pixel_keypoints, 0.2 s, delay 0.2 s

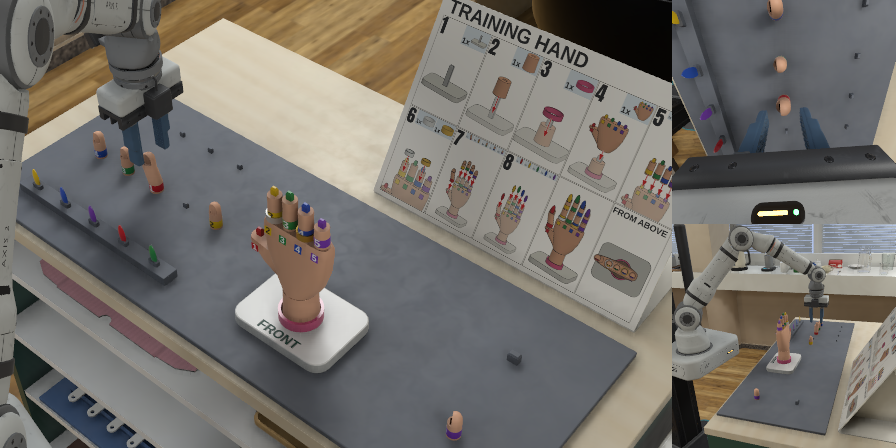R -261 -107 1494, 0 73 68, 64 -53 56, 38. Camera 1906, 0 -73 -68

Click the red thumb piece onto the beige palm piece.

R308321522
